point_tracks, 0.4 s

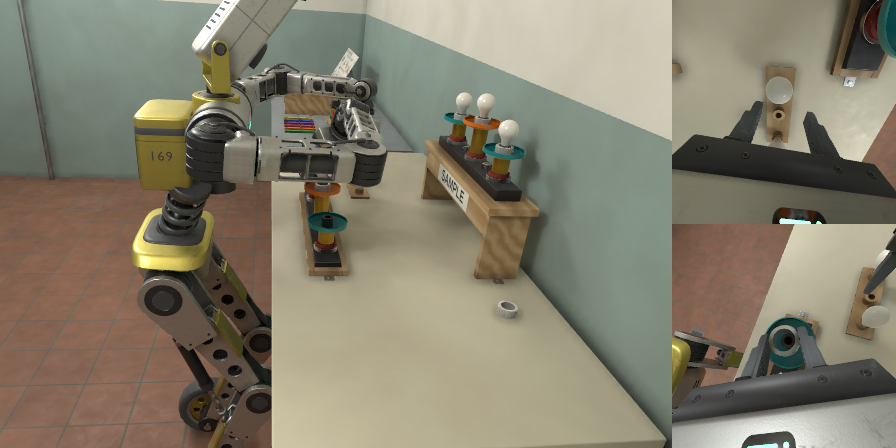R -43 -191 1445, -44 41 80, 81 -19 55, 38. L 72 -208 1598, -7 90 43, -100 -8 2, 58. Base. Camera 618, 7 -90 -43
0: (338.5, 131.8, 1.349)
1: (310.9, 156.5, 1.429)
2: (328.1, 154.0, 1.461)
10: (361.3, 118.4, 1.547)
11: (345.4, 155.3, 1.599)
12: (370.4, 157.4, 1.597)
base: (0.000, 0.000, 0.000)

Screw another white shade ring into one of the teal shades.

0: (336.9, 139.2, 1.366)
1: (311.7, 163.2, 1.449)
2: (324.7, 161.0, 1.474)
10: (361.3, 118.4, 1.547)
11: (345.4, 155.3, 1.599)
12: (370.3, 157.4, 1.597)
